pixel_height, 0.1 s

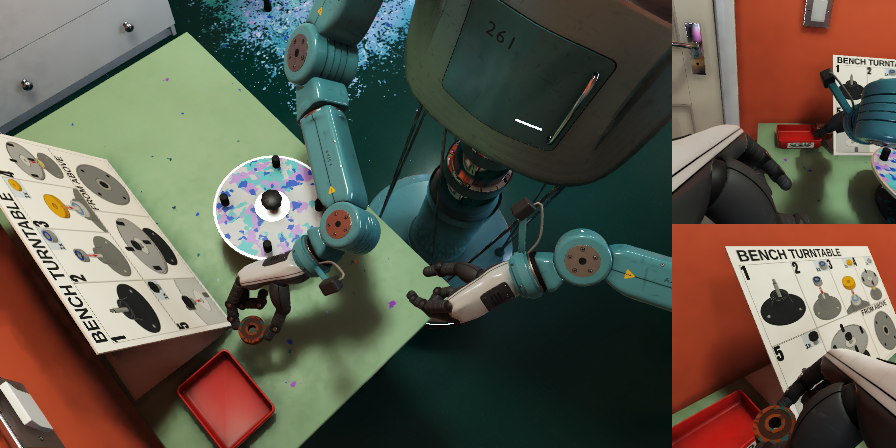R -95 804 188, -21 71 -67, -95 0 30, 23, tips 16 20 124, 16 71 125, 6 45 63. L 161 747 241, -58 71 41, 58 0 82, 17, tips 16 -25 124, 15 -70 126, 7 -44 74. Base. Camera 899, 4 91 41, 100 -4 0

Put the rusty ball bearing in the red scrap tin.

R241312096500505500485t502518496i501482495m500500500 L422284152500500500499t500500500i500500500m500500500 B502502520
